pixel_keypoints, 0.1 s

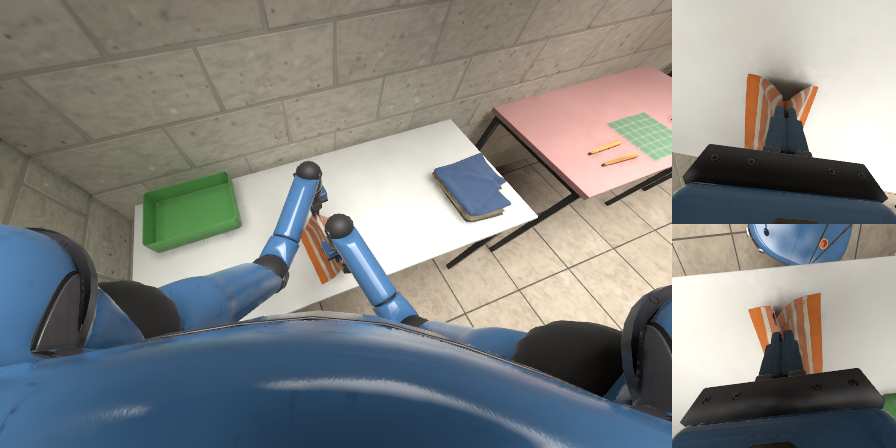R 8 115 823, 0 47 88, -90 39 -21, 5. L -82 -49 908, 0 46 89, 90 -39 21, 4. Base. Head 5 62. Camera 914, 0 -47 -88

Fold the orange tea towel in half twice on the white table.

R503523481506540485498548482 L474449482481474485473479482 B500500500
